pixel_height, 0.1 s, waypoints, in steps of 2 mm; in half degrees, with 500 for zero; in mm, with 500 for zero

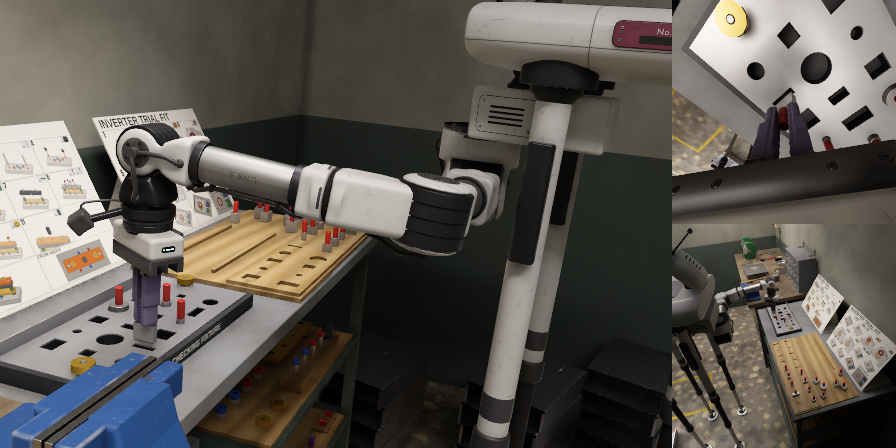R -225 359 827, 0 100 0, -67 0 74, 11. Camera 1294, 2 25 97, 100 -9 0

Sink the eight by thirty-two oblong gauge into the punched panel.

R144319462501500499489
